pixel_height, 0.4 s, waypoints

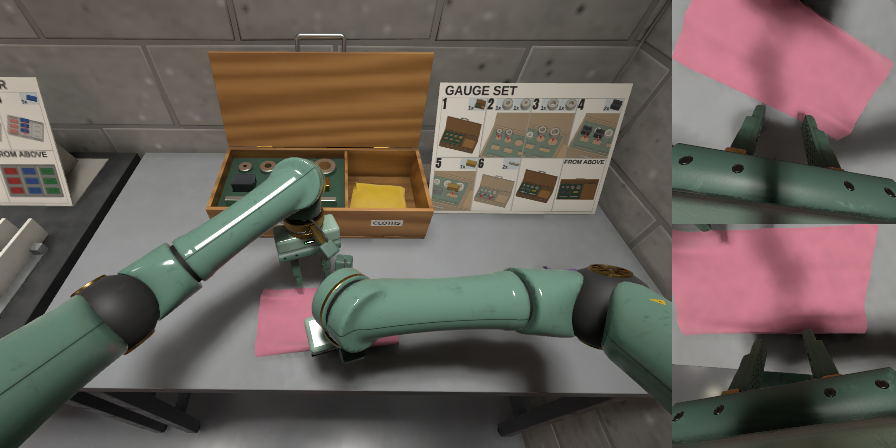R 9 544 200, -5 98 19, 96 -1 27, 44. L -46 544 327, 6 98 -19, -95 0 -30, 44. Base. Head 0 50. Camera 603, 0 77 64, 100 0 0

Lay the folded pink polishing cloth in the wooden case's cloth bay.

R326333037500527501500 L324287036499528500500
